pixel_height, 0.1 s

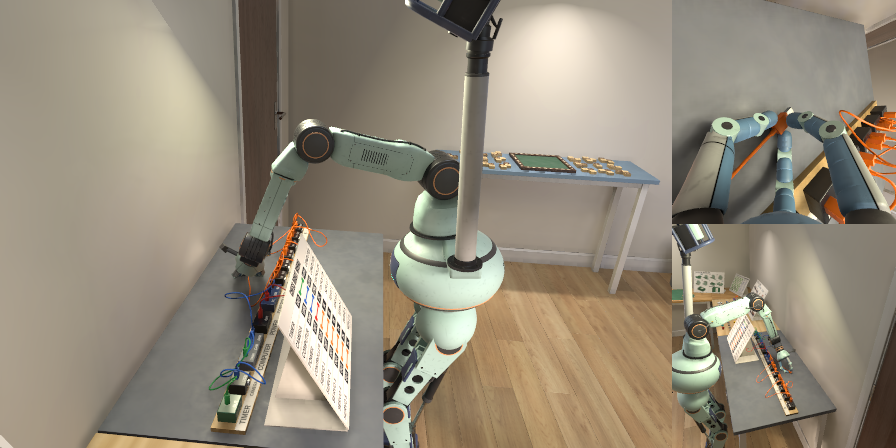R -261 824 1441, -22 69 69, 76 -32 56, 15, tips 0 -17 146, 10 6 147, -15 9 146. Base. Camera 843, 2 41 91, 100 -4 0

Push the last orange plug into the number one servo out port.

R246269019500500500497t500499500i495497500m499499500 B500500500
